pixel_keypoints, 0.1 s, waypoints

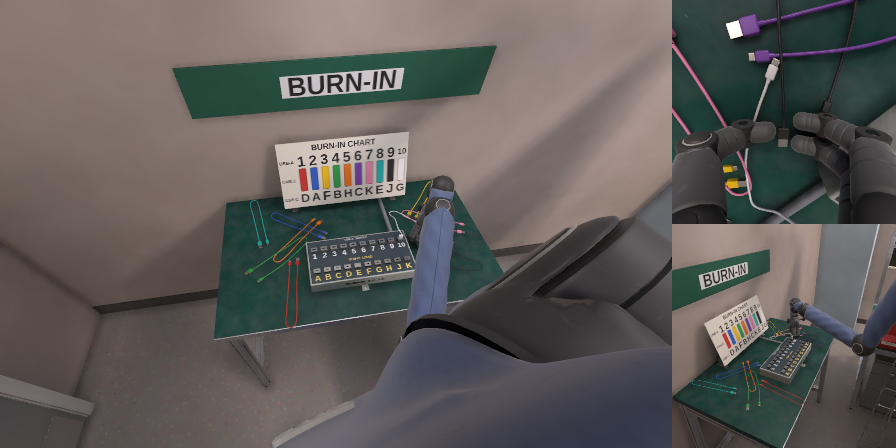R 333 50 1186, -3 64 77, -66 57 -50, 19, tips 0 -21 158, 15 20 161, -15 20 160. Base. Head -35 50. Camera 951, 0 -64 -77

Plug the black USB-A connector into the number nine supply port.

R592488502587512504580524500t500500501i500500499m500500500 B500500500 E501500
